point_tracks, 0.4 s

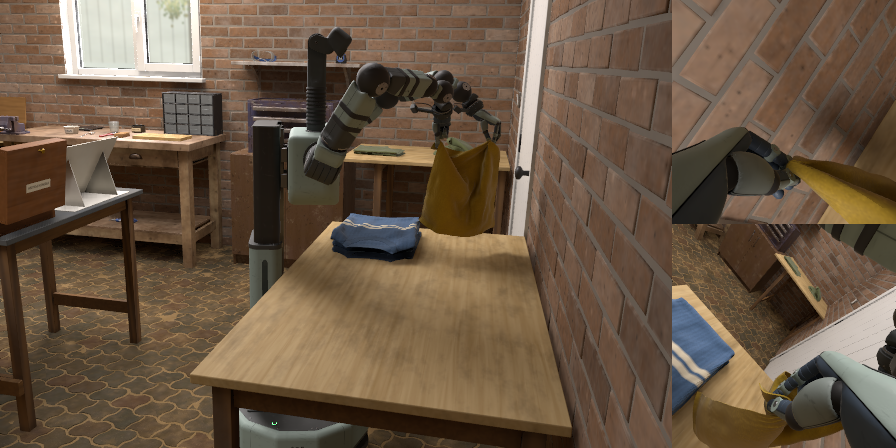R 332 -257 2001, -1 96 26, 25 -25 93, 0, tips 12 35 103, 14 43 104, 6 37 53, -8 36 47. L 523 -273 2068, 8 97 22, -92 -1 40, 0, tips 12 -38 105, 19 -45 106, 4 -38 103, -11 -38 102. Base. Camera 1438, 2 -97 -26
0: (438.8, 107.1, 1.969)
1: (436.3, 144.7, 1.992)
2: (437.0, 143.9, 2.010)
3: (0.012, 0.035, 0.103)
4: (0.014, 0.043, 0.104)
5: (0.006, 0.037, 0.053)
6: (-0.008, 0.036, 0.047)
10: (489.0, 106.1, 2.041)
11: (487.0, 142.2, 2.072)
12: (493.0, 142.0, 2.064)
13: (0.012, -0.038, 0.105)
14: (0.019, -0.045, 0.106)
15: (0.004, -0.038, 0.103)
16: (-0.011, -0.038, 0.102)
base: (0.000, 0.000, 0.000)

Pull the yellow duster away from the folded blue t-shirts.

0: (438.4, 106.9, 1.971)
1: (436.0, 144.5, 1.993)
2: (436.6, 143.7, 2.012)
3: (0.017, 0.063, 0.088)
4: (0.020, 0.017, 0.087)
5: (0.006, 0.038, 0.053)
6: (-0.008, 0.037, 0.048)
10: (488.7, 106.2, 2.042)
11: (486.7, 142.3, 2.073)
12: (492.7, 142.1, 2.065)
13: (0.017, -0.071, 0.085)
14: (0.015, -0.022, 0.094)
15: (0.004, -0.032, 0.100)
